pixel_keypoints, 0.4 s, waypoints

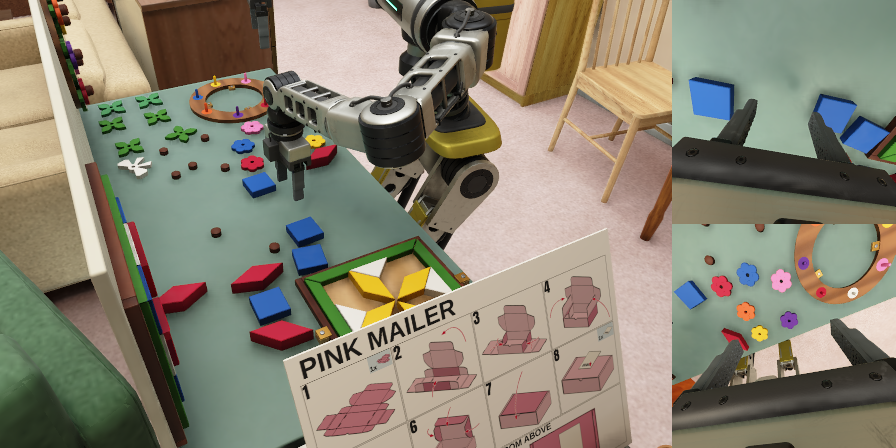R -174 -440 1245, 0 76 65, -26 -63 73, 110. L -94 -81 1107, 0 76 65, 49 57 -66, 65. Base. Camera 731, 0 -76 -65

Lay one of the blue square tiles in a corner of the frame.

R419138500428230500419199500 L417341558431429556415400553 B500500500
